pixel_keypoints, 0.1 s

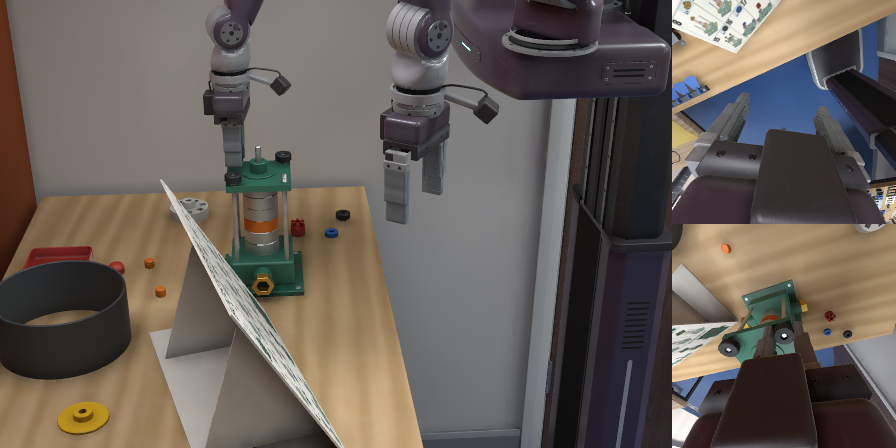R -174 -118 1709, 1 90 44, 4 -44 90, 28. L 104 -34 1297, 1 90 43, 50 -38 78, 94. Base. Camera 855, -1 -90 -44

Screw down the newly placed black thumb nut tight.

R394297500391401504405391497 L580330500596438500558484500 B500500500
